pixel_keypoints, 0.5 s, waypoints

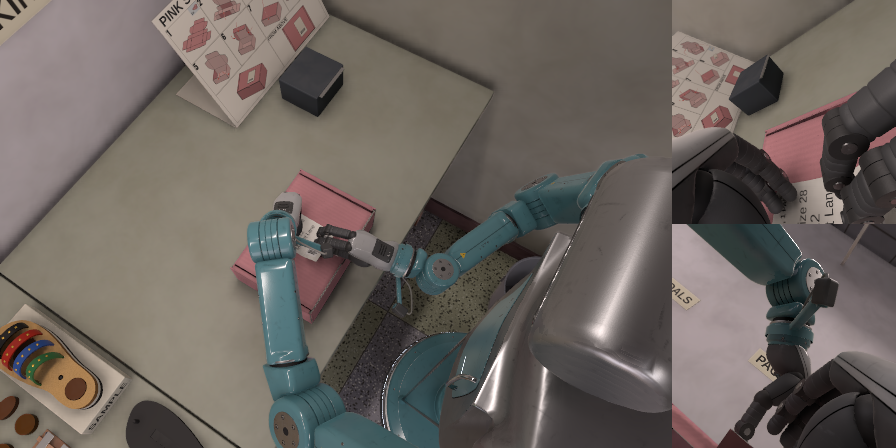R -21 39 961, -82 -9 56, -45 -49 -74, 21, tips 15 27 125, 21 63 125, 4 62 126. L -84 7 995, 1 40 92, 2 92 -40, 37, tips 15 -20 124, 21 -72 125, 4 -73 125. Base. Camera 1818, -1 -39 -92

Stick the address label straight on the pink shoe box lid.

R563524501513519499504506504t500505498i500499500m500500499 L452469509458529506458487509t500501500i500495501m500495502 B500500500
